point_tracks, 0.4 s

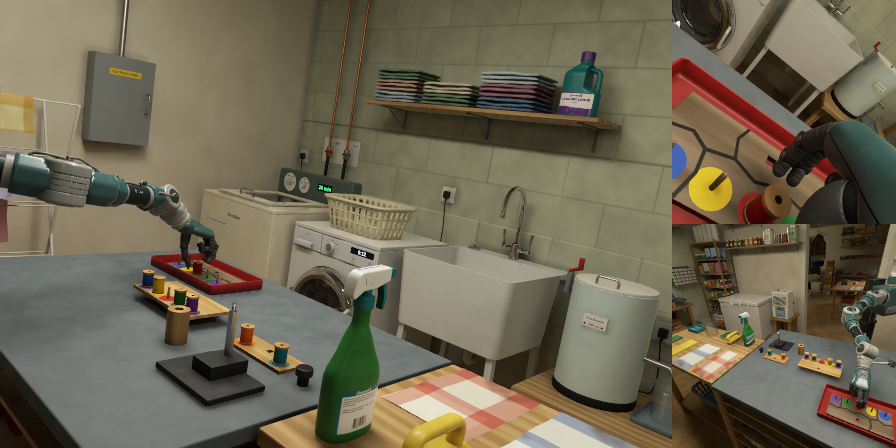R -396 104 1636, -2 96 27, 72 -17 67, 44, tips 15 17 124, 24 76 125, 6 76 126, -10 40 65, -22 39 59. Base. Camera 454, 15 -98 -15
0: (195.2, 218.8, 1.603)
1: (187.0, 261.6, 1.614)
2: (206.8, 256.8, 1.657)
3: (0.015, 0.017, 0.124)
4: (0.024, 0.076, 0.125)
5: (0.006, 0.076, 0.126)
6: (-0.010, 0.040, 0.065)
7: (-0.022, 0.039, 0.059)
base: (0.000, 0.000, 0.000)

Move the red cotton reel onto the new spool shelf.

0: (194.7, 219.9, 1.604)
1: (186.9, 262.7, 1.615)
2: (206.5, 257.7, 1.658)
5: (0.006, 0.077, 0.126)
7: (-0.021, 0.040, 0.059)
